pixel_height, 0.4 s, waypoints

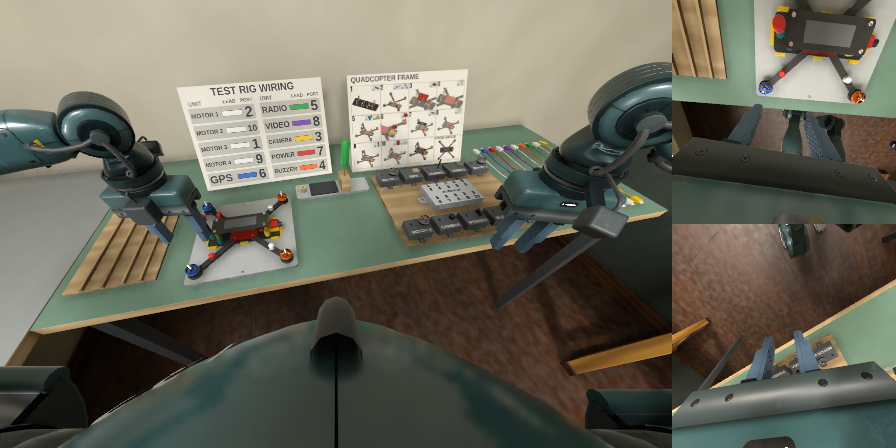R 284 291 222, 0 100 0, -99 0 16, 28. L -285 329 269, 0 100 0, 100 0 7, 60. Base. Head 0 48. Camera 477, 0 74 67, 100 0 0

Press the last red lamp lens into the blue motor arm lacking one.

done
